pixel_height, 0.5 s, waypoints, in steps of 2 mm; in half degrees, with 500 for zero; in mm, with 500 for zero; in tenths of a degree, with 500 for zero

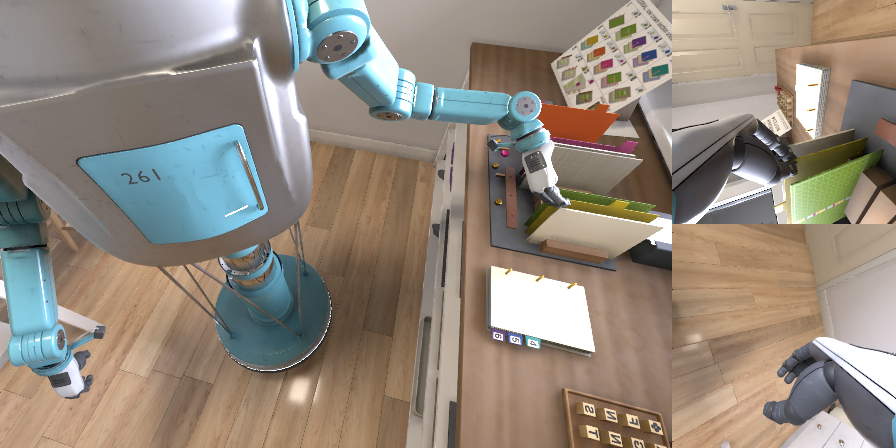R -626 845 124, -36 84 41, 6 46 -89, 40, tips 15 19 125, 21 74 125, 4 75 126. L 505 563 432, 75 61 -24, 28 4 96, 0, tips 16 -40 124, 23 -51 126, 3 -52 125. Base. Camera 1464, 0 84 55, 100 0 0

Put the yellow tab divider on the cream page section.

R085367310500500500501t500499500i500500501m500500500 L550198451500500500500t500501500i500500500m500500500 B500500500
